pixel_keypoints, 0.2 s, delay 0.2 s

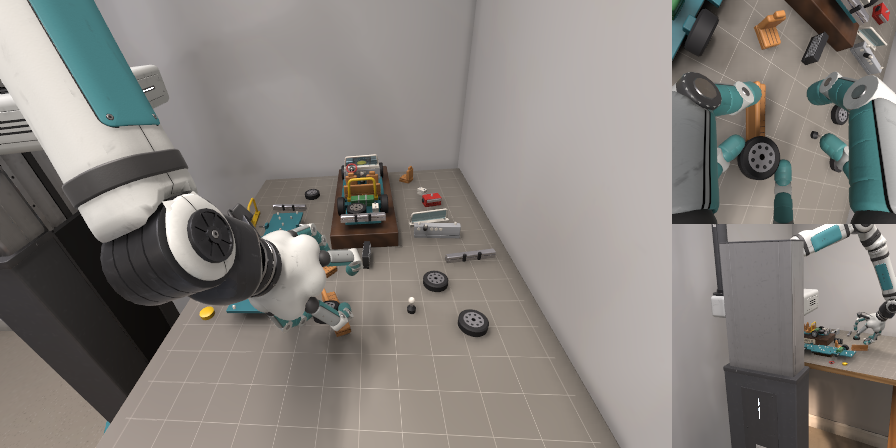R -18 84 453, 41 26 87, 88 14 -46, 74, tips 0 -44 147, 42 -13 147, 26 35 147, -29 38 147, -45 -14 147. Base. Camera 406, -11 -83 -55

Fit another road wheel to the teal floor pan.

R392522583412580527464559587t500500500i500500500m500500500r503495499l505503499 B500500500
